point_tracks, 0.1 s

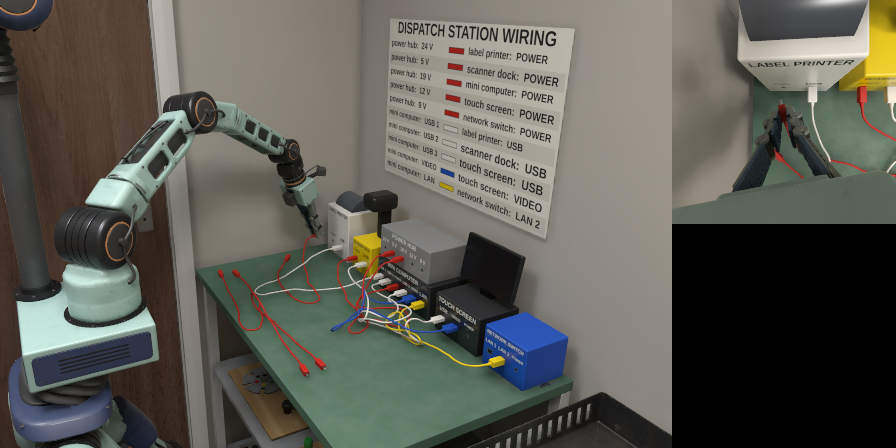R -60 17 1785, 29 76 58, 69 26 -68, 11. Base. Camera 730, 1 -94 -35
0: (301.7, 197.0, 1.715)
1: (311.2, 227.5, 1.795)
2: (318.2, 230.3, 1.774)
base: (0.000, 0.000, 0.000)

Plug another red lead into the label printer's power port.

0: (301.4, 200.1, 1.736)
1: (314.9, 231.6, 1.806)
2: (318.0, 233.7, 1.789)
